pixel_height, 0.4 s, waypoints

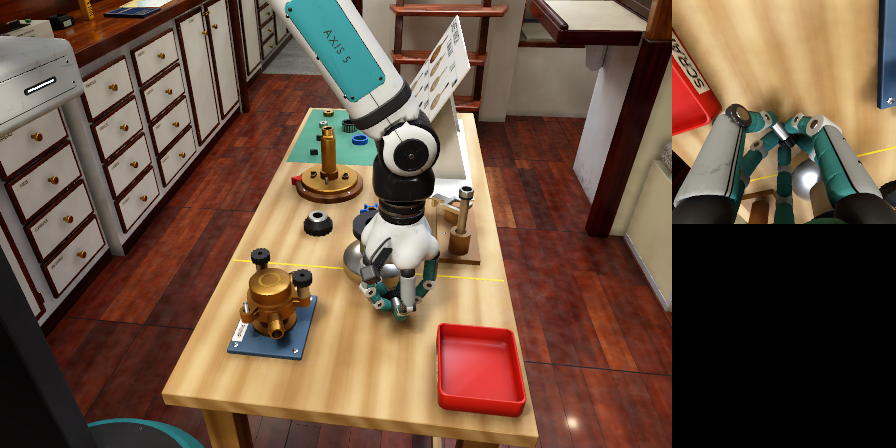R 77 506 553, 0 100 0, -15 0 99, 35, tips 0 -27 146, 15 -5 146, 14 20 146, -14 21 147, -13 -4 147. Base. Camera 529, -1 56 83, 100 2 0

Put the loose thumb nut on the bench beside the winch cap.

R395276064500504500486t500504498i496502498m497495498r503495498l507502497 B500500500
